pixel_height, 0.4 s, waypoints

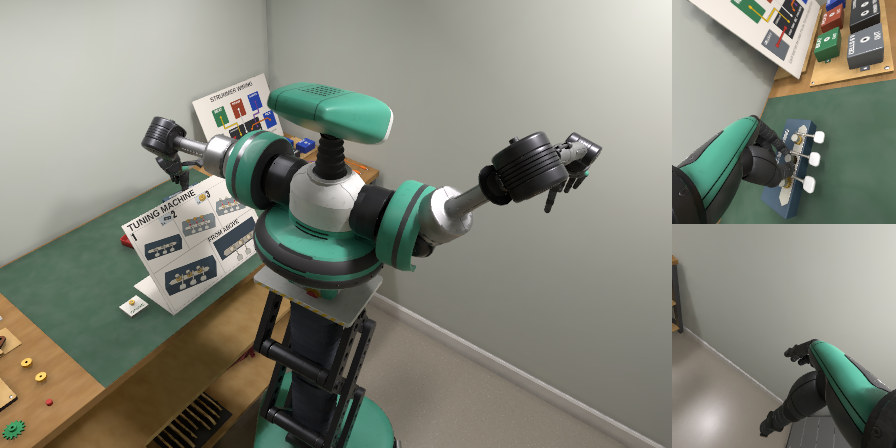R 596 674 988, 0 100 0, 50 0 87, 96, tips 15 -12 123, 21 106 124, 4 106 125, -13 107 122, -28 104 102. L -526 1033 1469, -1 100 -1, 9 -1 -100, 2, tips 15 -35 125, 15 -60 126, 6 -43 74, -10 -40 66, -21 -39 60. Base. Camera 1092, 3 62 78, 100 -5 0

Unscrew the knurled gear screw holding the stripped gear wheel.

R551196418 L185189059500492500498t502488496i503516494m500500497r500500497l501500497 B500500500
